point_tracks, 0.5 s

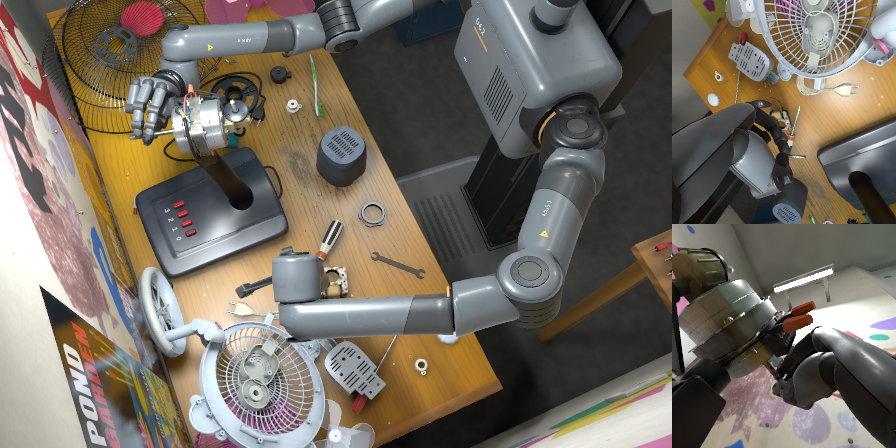R -317 -152 1116, -16 90 -41, 1 -41 -91, 1, tips 17 36 123, 24 53 124, 6 53 124, -14 43 56. L -81 65 1231, -26 -50 82, -43 -70 -57, 0, tips 17 -38 107, 24 -50 109, 6 -45 65, -13 -43 58. Base. Camera 1384, 4 -38 -93
0: (165.3, 74.5, 1.165)
1: (147.6, 135.4, 1.125)
2: (144.5, 128.8, 1.107)
3: (0.017, 0.036, 0.123)
4: (0.024, 0.053, 0.124)
5: (0.006, 0.053, 0.124)
6: (-0.014, 0.043, 0.056)
10: (306.1, 296.4, 1.132)
11: (289.0, 254.3, 1.225)
12: (294.0, 261.6, 1.237)
13: (0.017, -0.038, 0.107)
14: (0.024, -0.050, 0.109)
15: (0.006, -0.045, 0.065)
16: (-0.013, -0.043, 0.058)
base: (0.000, 0.000, 0.000)

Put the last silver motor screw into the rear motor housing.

0: (165.0, 74.0, 1.165)
1: (147.5, 134.9, 1.125)
2: (144.4, 128.4, 1.106)
3: (0.021, 0.068, 0.108)
4: (0.024, 0.043, 0.120)
5: (0.006, 0.039, 0.117)
6: (-0.013, 0.043, 0.056)
10: (298.2, 284.1, 1.152)
11: (280.6, 219.1, 1.179)
12: (284.3, 221.8, 1.197)
13: (0.018, -0.040, 0.106)
14: (0.024, -0.048, 0.107)
